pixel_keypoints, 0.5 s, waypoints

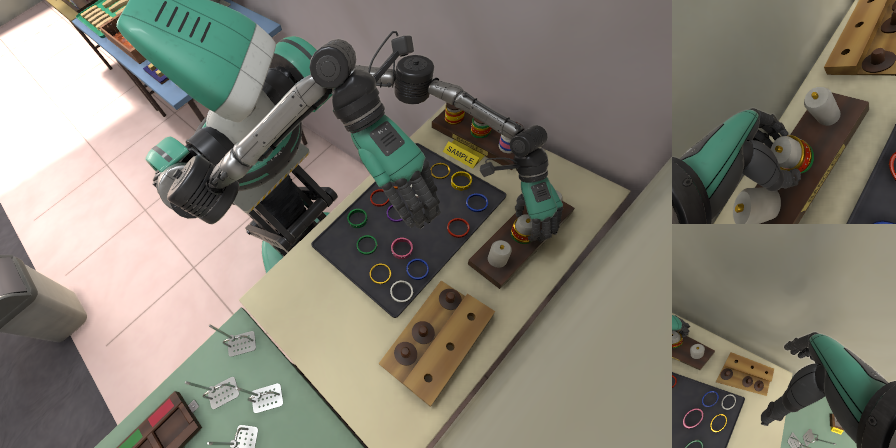R 110 -55 612, 20 49 85, 60 62 -50, 96, tips 15 -12 123, 21 106 124, 4 106 125, -13 107 122, -28 104 102. L 474 3 957, 20 49 85, -26 -81 53, 54, tips 15 -11 124, 21 -80 126, 4 -80 125, -13 -75 122, -28 -90 109. Base. Camera 985, -20 -49 -85

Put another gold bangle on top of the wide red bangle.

R564370500 L700461500680481502697521498t500502500i500497500m500497500r500497500l500498499 B500500500
